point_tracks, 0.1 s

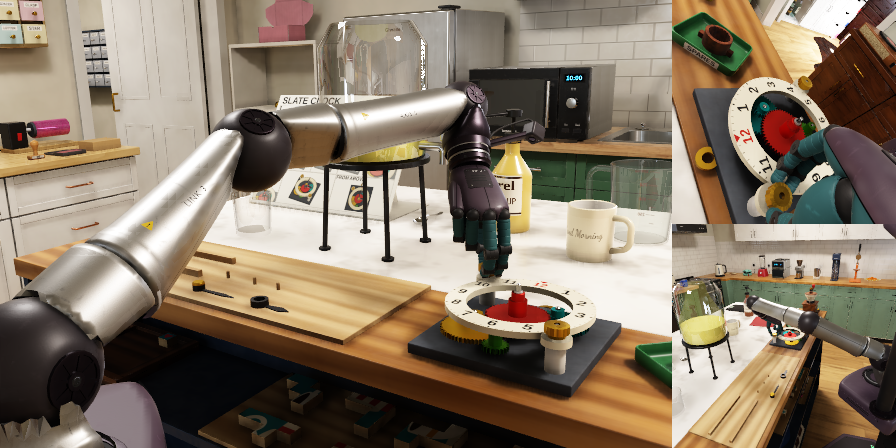R 212 56 904, 4 97 25, 4 25 -97, 19, tips 13 29 124, 23 63 124, 6 63 125, -10 42 56, -22 42 51. Base. Camera 359, -3 -97 -25
0: (489.6, 178.0, 0.874)
1: (484.2, 258.9, 0.923)
2: (491.6, 267.6, 0.885)
3: (0.013, 0.029, 0.124)
4: (0.023, 0.063, 0.124)
5: (0.006, 0.063, 0.125)
6: (-0.010, 0.042, 0.056)
7: (-0.022, 0.042, 0.051)
base: (0.000, 0.000, 0.000)

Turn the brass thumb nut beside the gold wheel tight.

0: (490.0, 177.7, 0.875)
1: (485.6, 260.3, 0.916)
2: (490.2, 265.6, 0.893)
3: (0.019, 0.043, 0.120)
4: (0.023, 0.059, 0.123)
5: (0.006, 0.056, 0.123)
6: (-0.010, 0.043, 0.056)
7: (-0.021, 0.041, 0.051)
